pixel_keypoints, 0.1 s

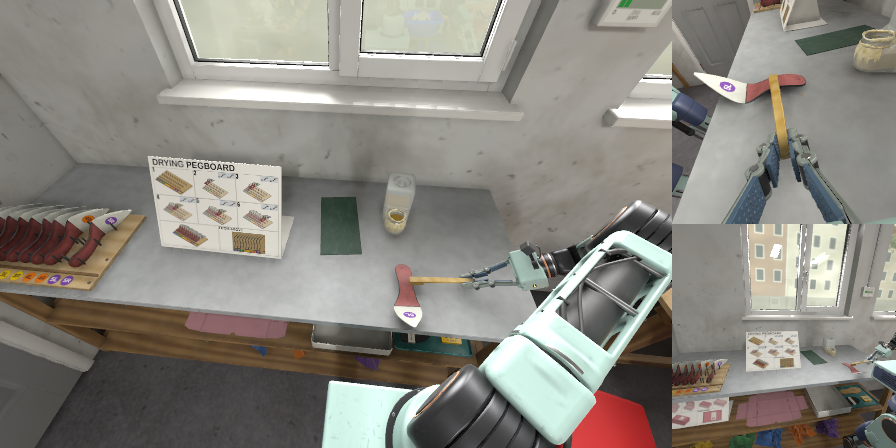R 390 168 809, -82 31 48, 4 -81 59, 13. Base. Head 6 49. Camera 761, 0 -66 -75

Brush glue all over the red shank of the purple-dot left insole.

R673569497629588501626577495 B500500500 E499500
